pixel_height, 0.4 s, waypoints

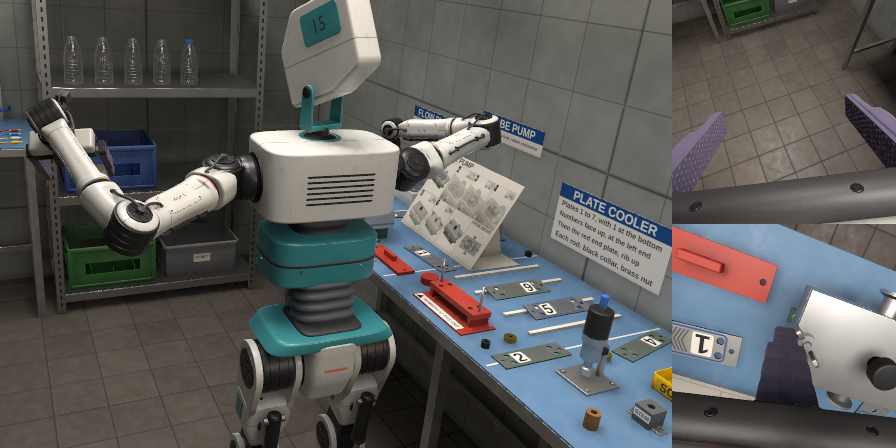R 212 708 2014, -1 100 0, -60 -1 80, 0. L -555 499 1499, -5 66 75, 98 -10 16, 128. Base. Camera 833, 3 36 93, 100 -9 0

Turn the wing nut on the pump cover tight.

R370203125500468500501 L079171334 B500500500
